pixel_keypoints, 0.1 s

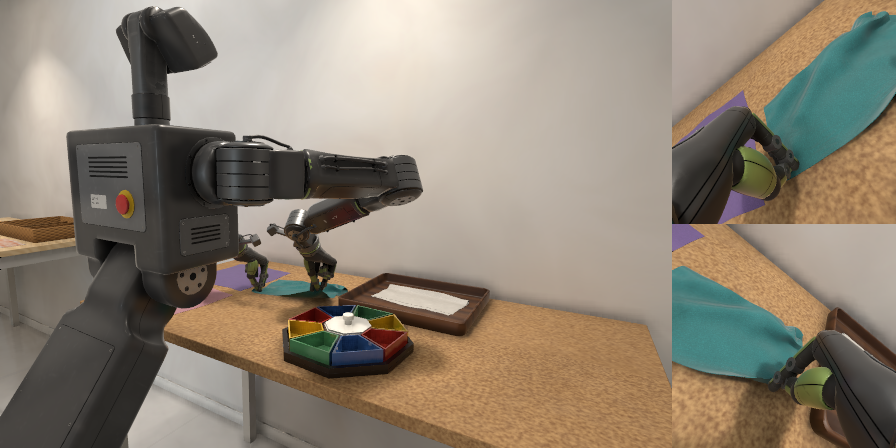R -59 180 1127, -4 98 18, 51 -13 85, 0, tips 13 58 120, 23 45 124, 6 65 123, -10 43 56, -22 42 51. L -236 196 1227, 5 99 14, -53 14 -83, 0, tips 13 -44 120, 22 -42 123, 6 -53 122, -10 -43 56, -22 -41 51. Base. Camera 386, 1 -99 -14

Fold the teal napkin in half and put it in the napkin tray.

R480532500t507521487i494485492m499490496r500500500l500500500 L420533500421592500425589500t506480490i496510495m499510495r500500500l500500500 B500500500
